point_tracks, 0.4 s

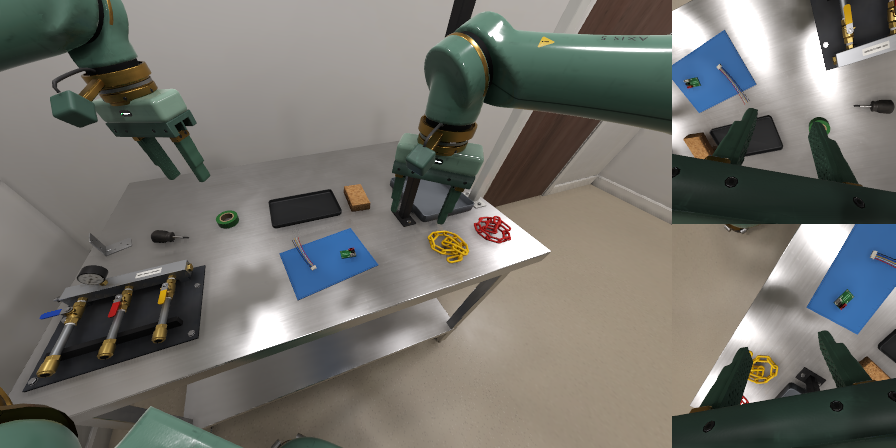R 146 -25 396, 0 72 70, -92 -28 28, 70. L -258 -89 386, 10 68 72, -97 -10 24, 55. Camera 1283, 0 -71 -70
0: (439.6, 143.3, 0.312)
1: (444.3, 215.6, 0.383)
2: (392.2, 202.4, 0.409)
10: (132.1, 94.6, 0.299)
11: (167.8, 170.1, 0.395)
12: (203.0, 172.2, 0.377)

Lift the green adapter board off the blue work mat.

0: (392.9, 172.7, 0.387)
1: (395.4, 230.5, 0.454)
2: (370.8, 214.8, 0.488)
10: (167.3, 135.7, 0.343)
11: (220.1, 187.9, 0.444)
12: (239.3, 180.5, 0.423)
